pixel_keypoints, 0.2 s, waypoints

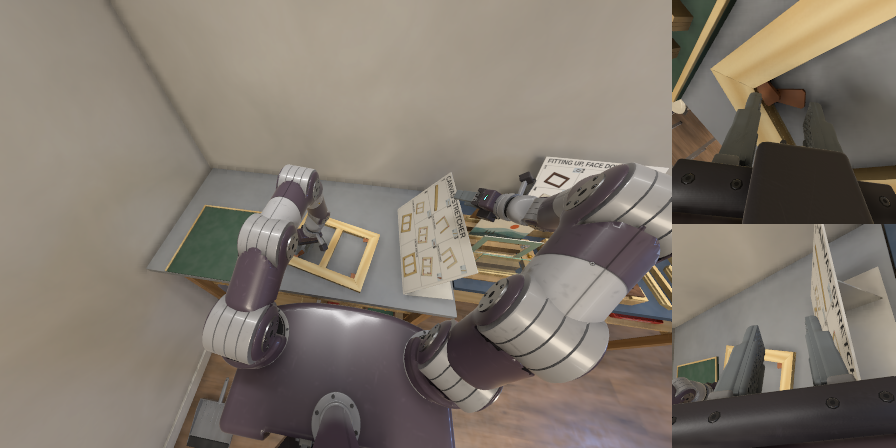R 400 -80 698, -28 -27 92, 86 35 36, 40. L -146 110 945, -38 66 65, 82 -9 57, 42. Base. Camera 882, 0 -56 -83

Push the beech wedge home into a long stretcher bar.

R663471500 L473511504471537504458540504 B500500500
